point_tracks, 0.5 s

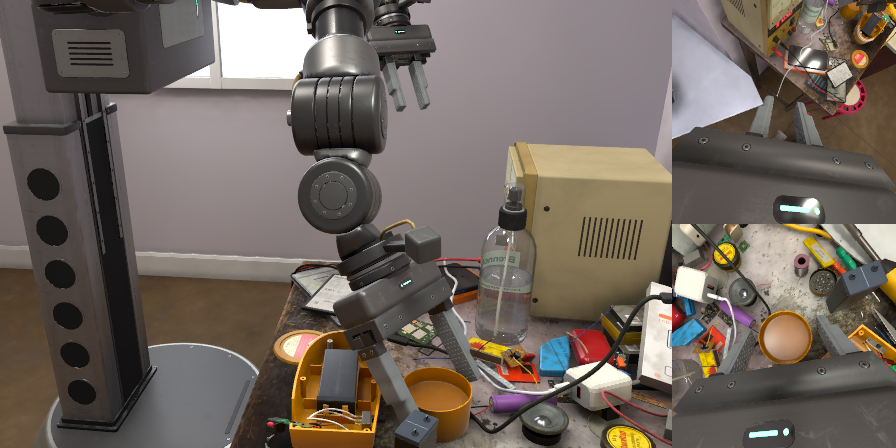R 98 159 605, 45 89 -7, -67 28 -68, 86. L 117 -190 987, 23 94 -24, -93 14 -33, 30. Camera 412, 0 -93 -38
0: (381.5, 277.0, 0.614)
1: (468.8, 366.4, 0.641)
2: (405.7, 418.1, 0.569)
10: (391.3, 32.1, 1.015)
11: (396.1, 101.4, 0.979)
12: (424.9, 98.9, 0.995)

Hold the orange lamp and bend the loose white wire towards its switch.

0: (367.8, 212.3, 0.613)
1: (460.7, 308.6, 0.633)
2: (370.8, 352.5, 0.562)
10: (391.2, 32.0, 1.016)
11: (396.1, 101.2, 0.979)
12: (424.9, 98.7, 0.996)
